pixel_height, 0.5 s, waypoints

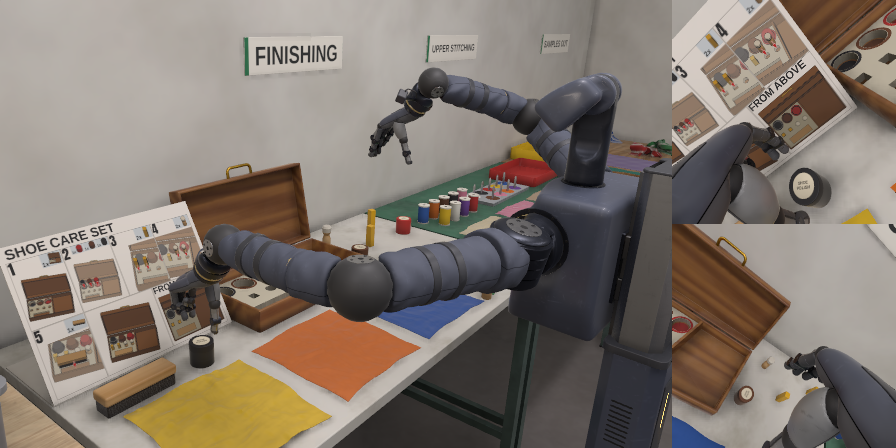R 151 341 1533, 0 100 0, -74 0 67, 96, tips 15 -12 123, 21 106 124, 4 106 125, -13 107 122, -28 104 102. L -254 582 1071, 0 100 0, 74 0 -67, 70, tips 15 -4 124, 24 -89 126, 6 -90 125, -10 -40 66, -22 -39 60. Base. Camera 680, 1 33 94, 100 -3 0

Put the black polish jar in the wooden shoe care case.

R389155339 L201342046500500500501t500500500i500500500m500499500r500500500l500501499
